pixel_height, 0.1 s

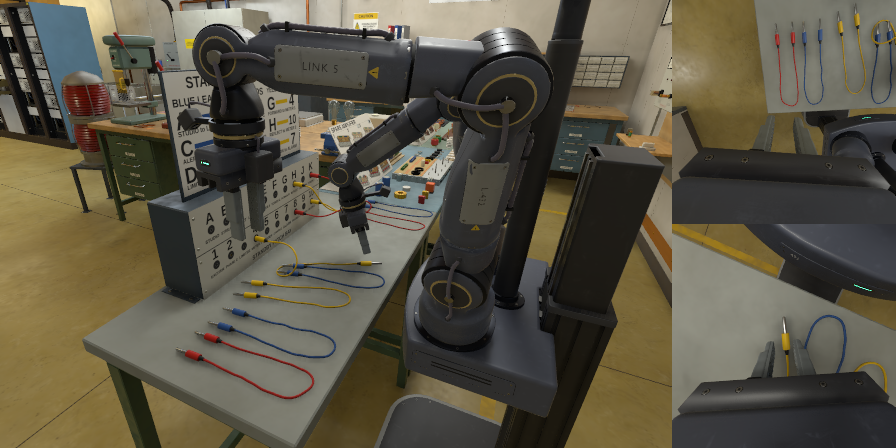R 84 483 881, 28 96 1, 3 0 -100, 26. L -126 231 480, 0 100 0, 56 0 83, 26. Base. Camera 544, 0 43 90, 100 -1 0

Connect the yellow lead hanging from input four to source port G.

R365246057500501500500 L247225312 B500500500
